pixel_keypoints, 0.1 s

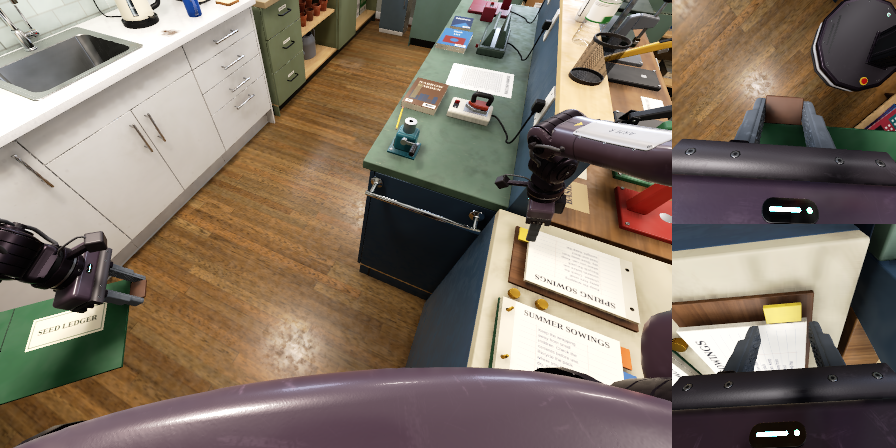R 517 10 724, 29 66 69, 44 -73 52, 54. L -410 134 563, 32 45 83, 30 79 -54, 39. Base. Head -6 55. Camera 659, 0 -57 -82

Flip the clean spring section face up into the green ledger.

R703456504692521504694490504 L235570499299611506302581493 B500500500
